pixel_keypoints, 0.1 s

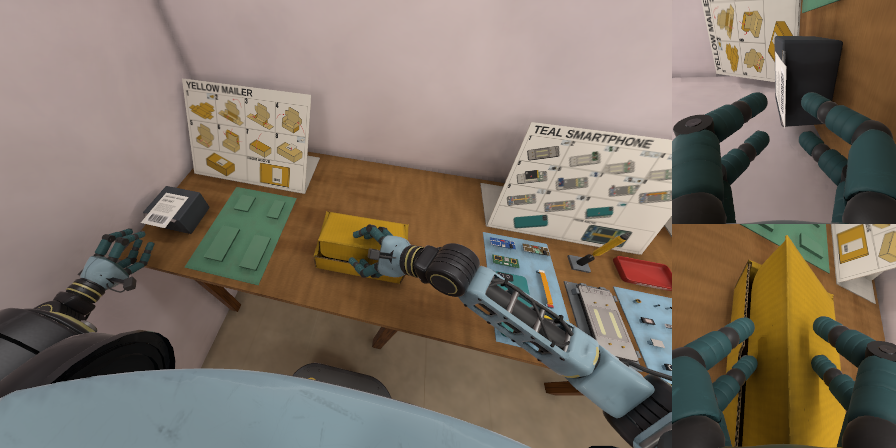R 60 59 587, -62 -8 78, 17 -98 3, 45, tips 18 -31 131, 19 31 131, -19 32 131, -19 -32 131. L -515 42 639, 23 -71 67, -3 68 73, 26, tips 19 21 131, 19 -21 131, -19 -21 131, -19 21 131. Base. Head 12 55. Camera 628, 0 -57 -82

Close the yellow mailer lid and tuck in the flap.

R565542516522556504525520519i500500500m500498500r500502499 L263581501307528496299515505t500500501i500500500m500499500r500500500 B500500500
